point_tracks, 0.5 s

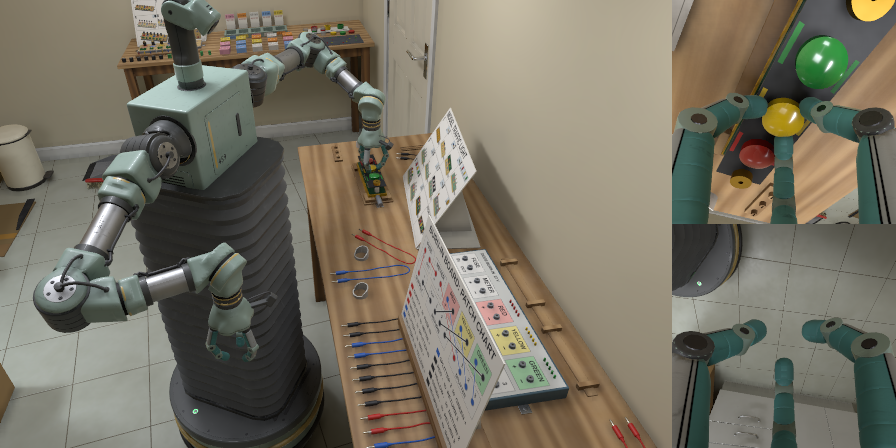R -217 277 1186, 2 82 57, -9 57 -81, 35, tips 0 -25 147, 22 13 147, -22 13 147. L 123 -201 1891, 3 81 58, -38 55 -75, 31, tips 0 23 146, 22 -12 146, -20 -12 147. Base. Camera 1016, -4 -81 -58
0: (229.2, 309.7, 1.118)
1: (239.3, 340.0, 1.209)
2: (233.2, 359.2, 1.164)
3: (0.000, -0.025, 0.147)
4: (0.022, 0.013, 0.147)
5: (-0.022, 0.013, 0.147)
10: (370.5, 134.3, 1.821)
11: (367.7, 168.9, 1.872)
12: (372.5, 162.1, 1.910)
13: (0.000, 0.023, 0.146)
14: (0.022, -0.012, 0.146)
15: (-0.020, -0.012, 0.147)
base: (0.000, 0.000, 0.000)

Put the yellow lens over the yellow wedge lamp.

0: (229.3, 309.6, 1.118)
1: (239.4, 339.9, 1.209)
2: (233.4, 359.1, 1.164)
10: (370.5, 134.7, 1.823)
11: (367.3, 169.8, 1.871)
12: (372.8, 162.0, 1.914)
13: (0.000, 0.027, 0.146)
14: (0.025, -0.014, 0.146)
15: (-0.024, -0.014, 0.146)
